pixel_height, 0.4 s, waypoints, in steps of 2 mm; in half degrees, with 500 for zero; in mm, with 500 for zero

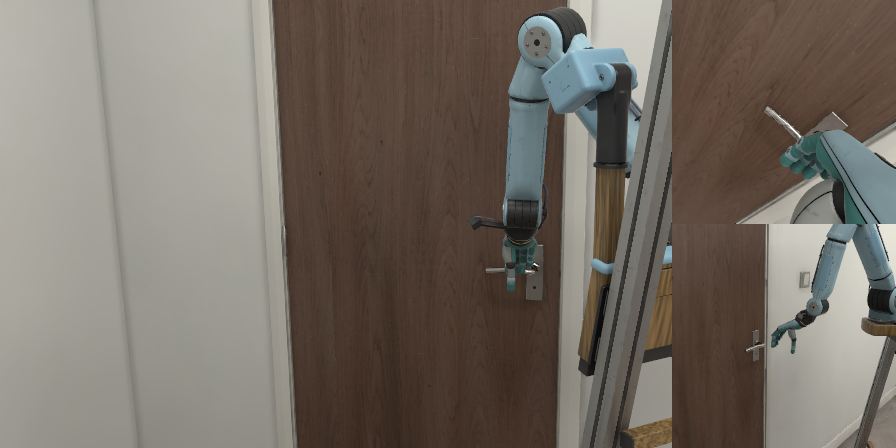R 397 532 1766, 0 99 14, 20 -13 97, 76, tips 15 2 125, 21 92 126, 4 92 125, -12 93 122, -28 96 107. Camera 1576, -1 21 98, 100 4 0

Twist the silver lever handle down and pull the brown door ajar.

R500259538518511494470t500516500i500486500m500487500r500486500l501487503
